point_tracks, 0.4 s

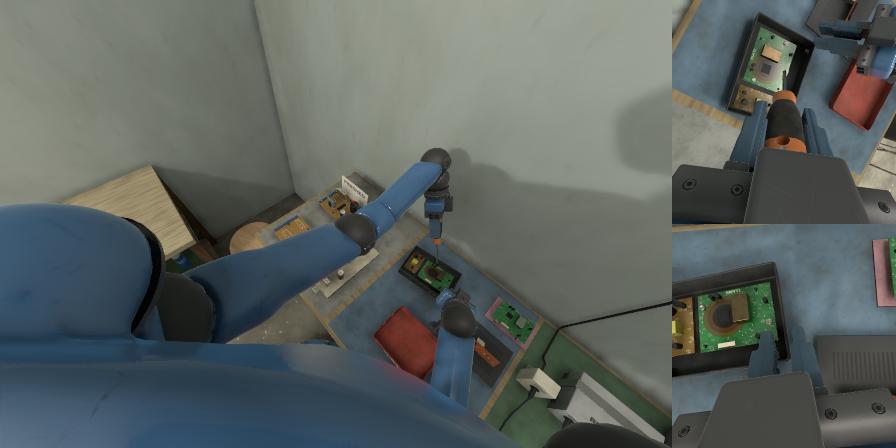R 390 235 740, 43 0 90, 76 53 -36, 17. L 321 21 716, 23 85 47, -47 52 -71, 33. Base. Camera 1622, 0 -56 -83
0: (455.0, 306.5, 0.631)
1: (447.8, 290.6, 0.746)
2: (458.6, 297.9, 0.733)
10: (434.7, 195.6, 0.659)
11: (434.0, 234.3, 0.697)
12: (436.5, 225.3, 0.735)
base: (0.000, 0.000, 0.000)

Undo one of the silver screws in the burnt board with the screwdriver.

0: (455.0, 306.4, 0.631)
1: (447.7, 290.5, 0.747)
2: (458.5, 297.9, 0.733)
10: (451.5, 205.0, 0.636)
11: (435.2, 236.9, 0.711)
12: (446.1, 232.8, 0.721)
